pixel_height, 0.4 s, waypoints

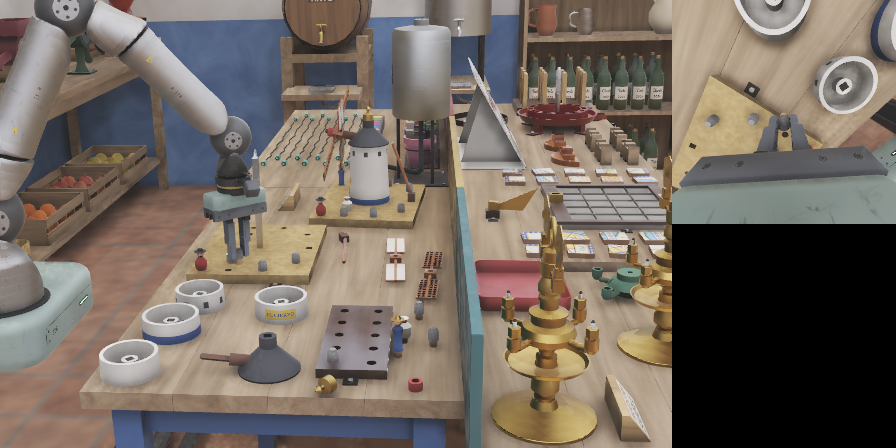R -204 570 1622, 0 100 0, -83 0 -56, 16. Base. Camera 647, -1 31 95, 100 3 0

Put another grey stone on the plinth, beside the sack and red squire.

R226253054501489500484 B500500500
